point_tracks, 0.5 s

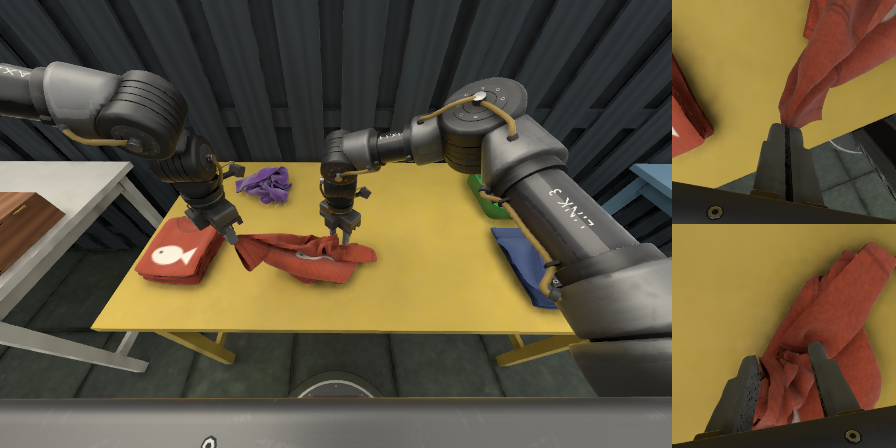R 10 36 678, 0 64 76, 75 51 -43, 40. L -243 31 518, 0 65 76, 77 49 -42, 2. Base. Camera 1417, 0 -65 -76
0: (339.0, 207.3, 0.587)
1: (331.0, 229.8, 0.691)
2: (345.8, 240.4, 0.666)
10: (207.3, 198.4, 0.426)
11: (232.7, 238.9, 0.513)
12: (227.3, 234.0, 0.522)
base: (0.000, 0.000, 0.000)

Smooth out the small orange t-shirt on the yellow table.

0: (349.0, 199.2, 0.562)
1: (340.9, 222.7, 0.670)
2: (353.8, 235.6, 0.639)
10: (207.3, 198.4, 0.426)
11: (232.5, 238.7, 0.513)
12: (227.5, 234.2, 0.521)
